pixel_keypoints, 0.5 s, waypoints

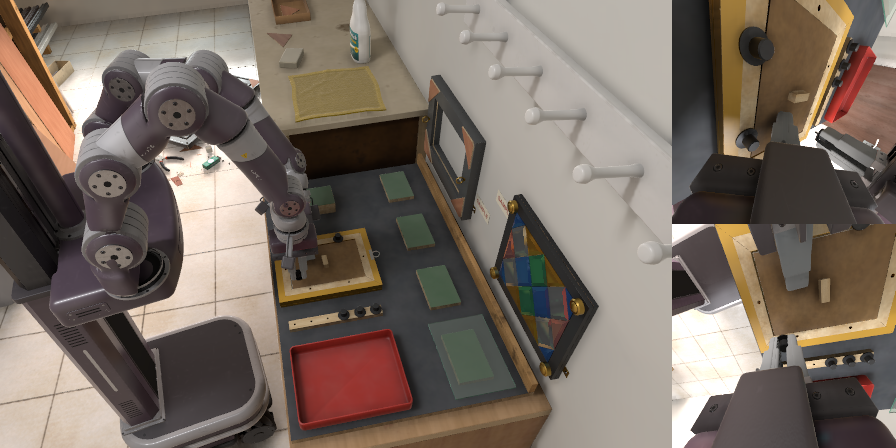R -84 105 1082, 4 71 71, 98 -15 9, 13. L -66 74 1169, 20 98 1, 12 -1 -99, 0. Base. Camera 923, -5 -71 -71

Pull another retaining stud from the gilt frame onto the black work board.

R484559444483616448493614447 L461478505472550507471549507 B500500500
